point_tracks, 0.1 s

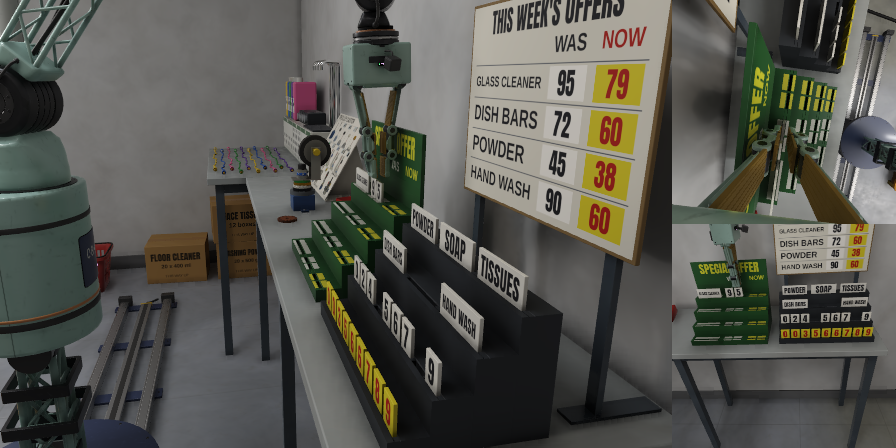R 88 -120 1126, 4 96 27, -98 10 -20, 13. Camera 1245, 0 -96 -26
0: (376.3, 105.6, 1.094)
1: (385.2, 164.2, 1.129)
2: (369.9, 165.5, 1.123)

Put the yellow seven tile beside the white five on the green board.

0: (374.8, 95.7, 1.075)
1: (383.6, 155.6, 1.110)
2: (368.0, 156.8, 1.104)
